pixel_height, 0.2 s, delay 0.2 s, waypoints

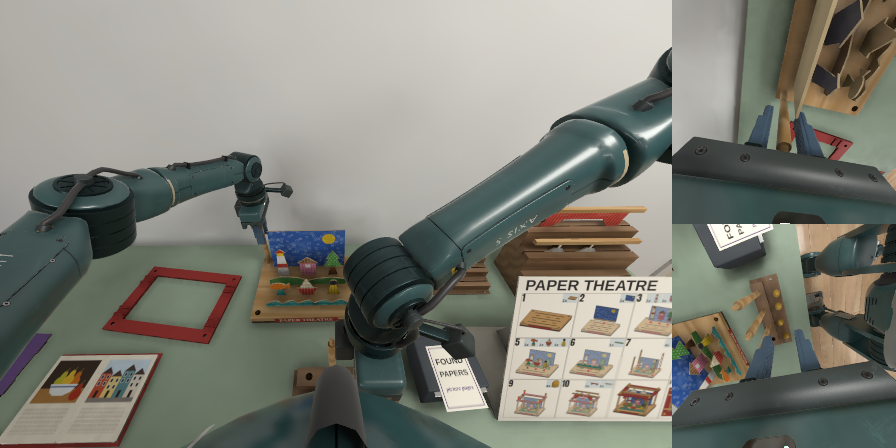R 44 394 135, 0 100 0, 1 0 -100, 30. L -203 490 510, 0 100 0, 3 0 -100, 30. Base. Head 0 41. Camera 627, 0 66 75, 100 0 0

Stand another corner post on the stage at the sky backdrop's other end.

R366369233500498499500 L261231149500500500500 B500500500 E503497
